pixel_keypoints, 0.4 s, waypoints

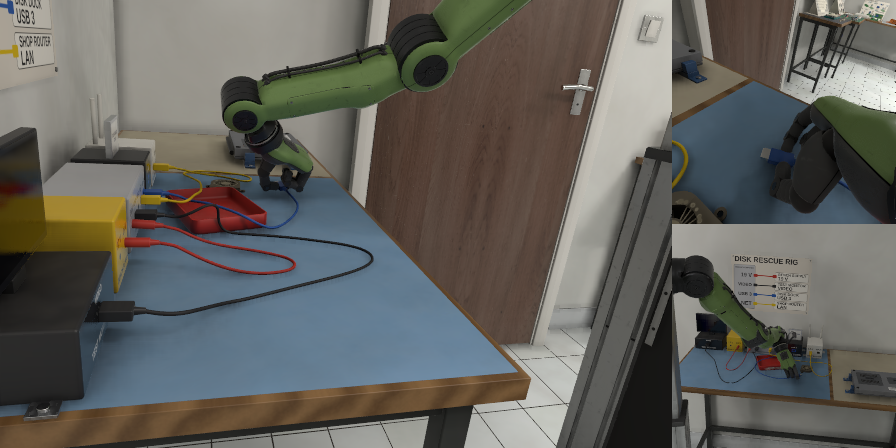R -104 -62 943, -24 73 63, 88 -10 45, 3, tips 18 33 106, 20 59 109, 7 44 64, -10 42 57. Base. Camera 268, 10 -94 -33

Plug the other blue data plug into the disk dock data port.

R451331508435414505443413504t500504498i499491495m500501498r500500499 B500500500
